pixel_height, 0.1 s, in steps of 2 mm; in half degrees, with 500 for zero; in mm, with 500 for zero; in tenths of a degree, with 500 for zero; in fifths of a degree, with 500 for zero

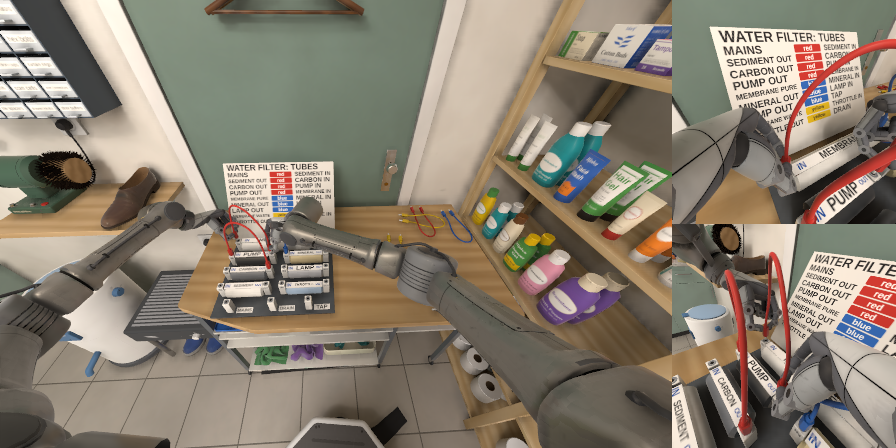R -228 589 509, -37 89 -26, -55 2 84, 1, tips 18 38 122, 19 61 124, 7 49 67, -11 47 60. L -366 587 567, 56 82 -9, -13 -1 -99, 1, tips 18 -38 122, 19 -62 123, 7 -48 68, -11 -47 60. Base. Head 3 43. Camera 1534, 0 69 73, 100 0 0

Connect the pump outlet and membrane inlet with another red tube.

R270246469499500501499t503527487i506474483m500499501r500500500 L234233472500500500499t502474487i505524484m500500500r500501500 B500500500
